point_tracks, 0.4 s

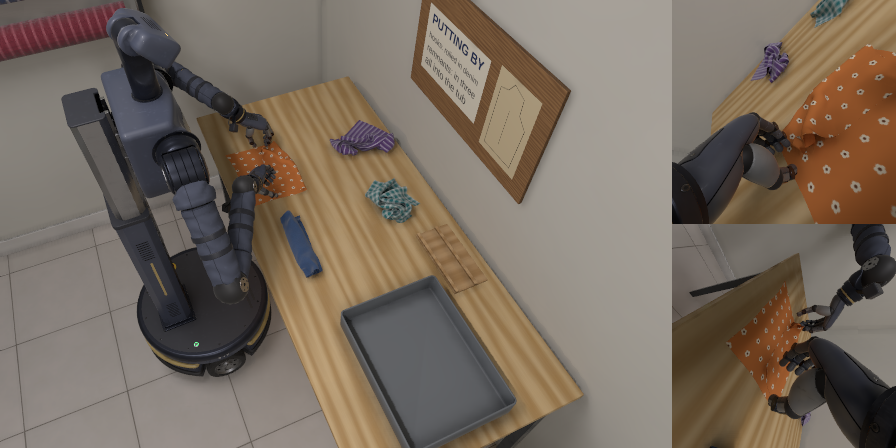R -218 -120 1799, 56 27 79, -43 -72 55, 46, tips 15 16 124, 21 77 125, 4 77 125, -13 77 121, -27 80 109. L -278 -297 1965, -1 61 79, -97 20 -16, 27, tips 15 -25 125, 21 -68 125, 4 -68 126, -12 -69 122, -27 -71 110. Base. Camera 1414, 1 -61 -79
0: (245.7, 175.0, 1.705)
1: (273.8, 194.0, 1.781)
2: (266.7, 180.6, 1.818)
3: (0.015, 0.016, 0.124)
4: (0.021, 0.077, 0.125)
5: (0.004, 0.077, 0.125)
6: (-0.013, 0.077, 0.121)
7: (-0.027, 0.080, 0.109)
10: (255.6, 117.2, 1.870)
11: (252.9, 143.3, 1.961)
12: (265.6, 141.1, 1.969)
13: (0.015, -0.025, 0.125)
14: (0.021, -0.068, 0.125)
15: (0.004, -0.068, 0.126)
16: (-0.012, -0.069, 0.122)
17: (-0.027, -0.071, 0.110)
base: (0.000, 0.000, 0.000)

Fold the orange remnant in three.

4: (0.021, 0.078, 0.125)
5: (0.004, 0.078, 0.125)
6: (-0.013, 0.078, 0.121)
10: (256.8, 120.4, 1.862)
11: (254.0, 146.9, 1.952)
12: (266.7, 144.0, 1.962)
13: (0.015, -0.026, 0.125)
15: (0.004, -0.067, 0.125)
